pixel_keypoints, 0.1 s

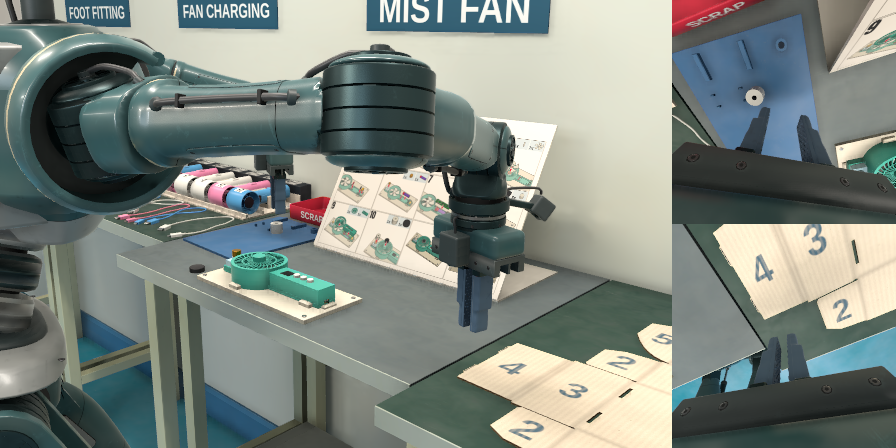R 166 115 892, 0 96 27, 52 23 -82, 10. L -119 -39 1513, 1 96 27, 25 26 -93, 36. Base. Camera 452, 0 -96 -27

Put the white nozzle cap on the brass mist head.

R640497500 L438393526444480527437472525 B500500500
